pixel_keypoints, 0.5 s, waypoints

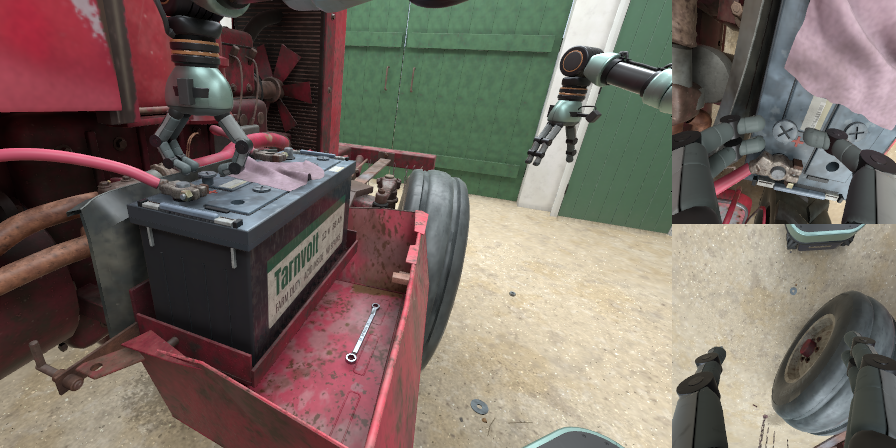R 583 -178 922, -6 92 39, -92 11 -39, 126, tips 0 -75 146, 12 74 147, -12 74 147. L -193 -74 510, -6 92 39, 99 10 -8, 37, tips 0 28 130, 12 -26 131, -12 -26 130. Camera 1010, 6 -92 -40

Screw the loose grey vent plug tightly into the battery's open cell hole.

R728331500731399500695402500 L363297502384427503358424501t500494500i500510500m500509501
